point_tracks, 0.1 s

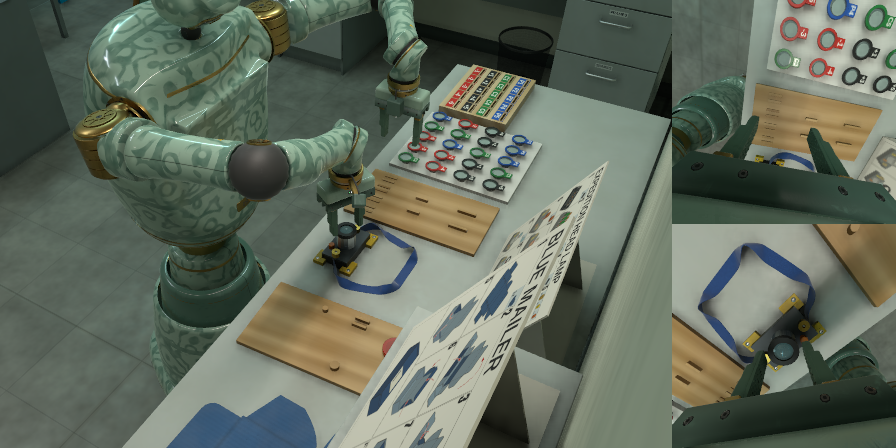R 22 1 1424, 2 74 67, -87 34 -36, 50. L 146 -202 1535, 1 73 68, 86 33 -38, 68. Base. Camera 1049, -2 -73 -68
0: (344.9, 178.7, 1.343)
1: (359.4, 217.6, 1.436)
2: (330.8, 229.0, 1.412)
10: (401.9, 88.1, 1.454)
11: (416.8, 139.6, 1.519)
12: (381.9, 128.7, 1.552)
base: (0.000, 0.000, 0.000)

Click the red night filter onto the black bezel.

0: (350.0, 183.7, 1.315)
1: (364.4, 223.1, 1.408)
2: (335.3, 234.8, 1.383)
10: (401.9, 88.2, 1.454)
11: (416.7, 139.7, 1.518)
12: (381.8, 128.7, 1.552)
